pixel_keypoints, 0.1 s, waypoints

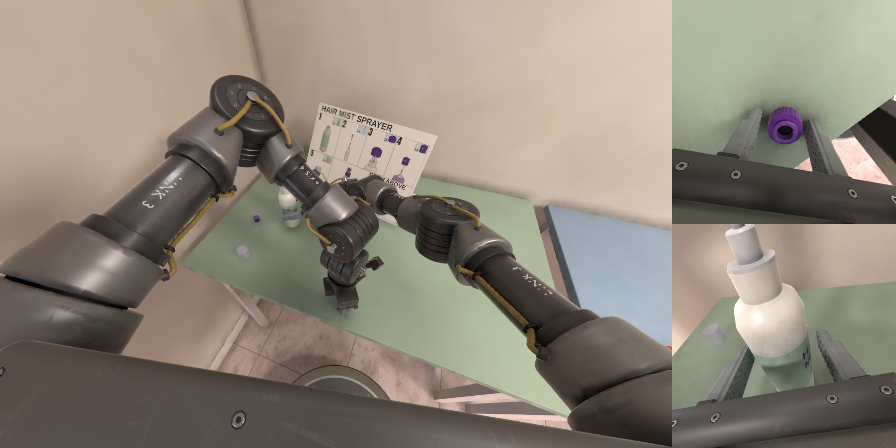R -155 -52 730, -93 19 33, 7 -77 64, 72. L 17 200 595, 0 64 77, 19 76 -63, 50. Base. Camera 600, 0 -64 -77

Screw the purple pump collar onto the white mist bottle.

R485462499450483518454466484 L507580499507619521505602479 B501500500
